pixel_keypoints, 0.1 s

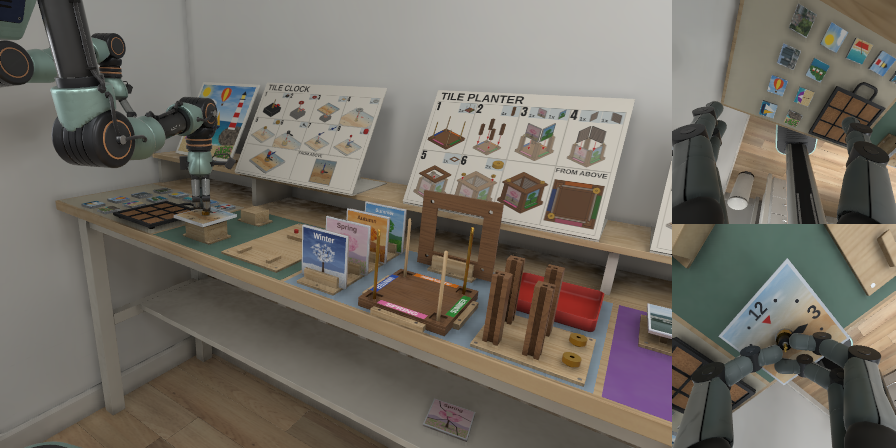R -331 -36 1105, -4 95 31, 25 31 -92, 0, tips 0 -10 130, 12 13 132, -12 -2 126. L -661 -286 1343, -4 95 30, 96 12 -24, 126, tips 0 75 145, 12 -74 147, -12 -74 147. Base. Camera 1207, 4 -95 -31

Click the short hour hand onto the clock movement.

R364405499367475499367478499t500505497i500494497m500499499 L277296500 B500500500
